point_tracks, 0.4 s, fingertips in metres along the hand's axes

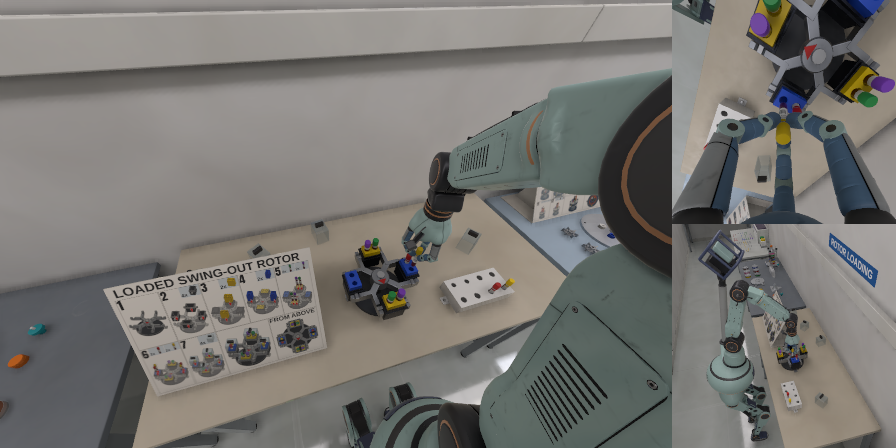R 220 77 599, 0 68 73, -27 -70 66, 9, tips 0 -13 146, 10 6 146, -11 6 146. Base. Camera 683, 0 -69 -73
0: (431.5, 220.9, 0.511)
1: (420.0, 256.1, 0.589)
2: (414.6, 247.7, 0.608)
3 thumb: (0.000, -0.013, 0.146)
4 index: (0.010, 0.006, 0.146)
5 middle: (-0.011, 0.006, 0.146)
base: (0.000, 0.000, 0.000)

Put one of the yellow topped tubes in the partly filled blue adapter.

0: (432.3, 224.6, 0.520)
1: (418.2, 257.6, 0.601)
2: (414.4, 251.6, 0.614)
3 thumb: (0.000, -0.009, 0.144)
4 index: (0.004, 0.003, 0.144)
5 middle: (-0.007, 0.004, 0.144)
